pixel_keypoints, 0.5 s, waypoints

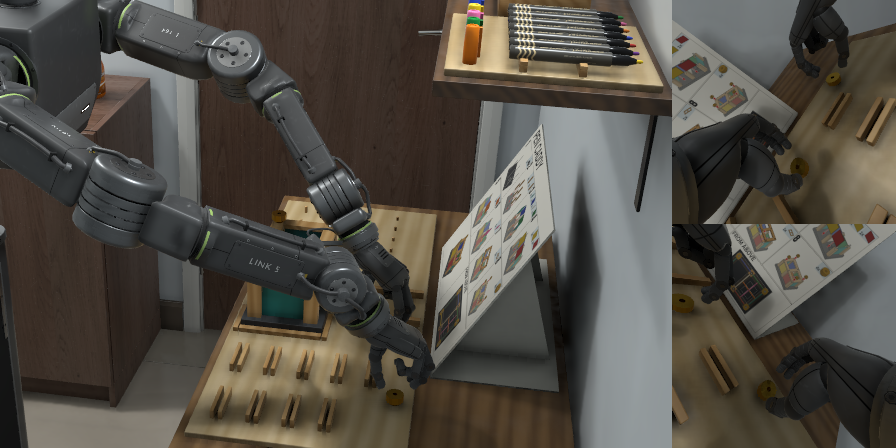R 85 218 1419, -4 89 44, 98 -5 20, 33, tips 12 17 105, 20 62 105, 5 62 105, -8 34 56, -18 33 50. L 71 145 1567, -4 90 44, -88 -24 41, 33, tips 13 -16 104, 20 -62 106, 6 -62 105, -8 -34 56, -18 -32 50. Base. Camera 868, 4 -90 -44

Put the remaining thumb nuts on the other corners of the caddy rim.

R564645510549754511566751508t501509499i500491499m500490499r500500500l500500500 L548558508536655505551662512t501490499i500509499m500510499r500500500l500500500 B500500500
